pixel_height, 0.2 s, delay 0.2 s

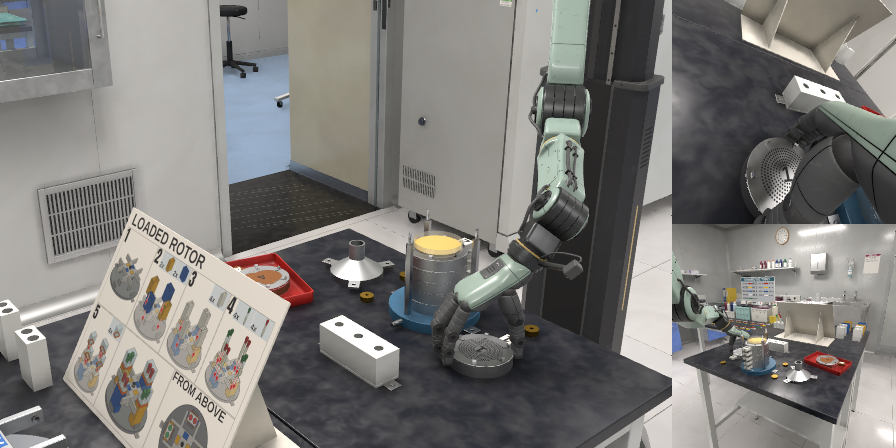R 244 727 1206, 1 100 -6, -99 0 -11, 99, tips 19 -2 149, 27 116 150, 5 117 150, -16 111 145. Base. Camera 749, 0 38 92, 100 0 0

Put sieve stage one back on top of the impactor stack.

R483328065500500500486t500528501i499483502m500490500r500500500 B500500500
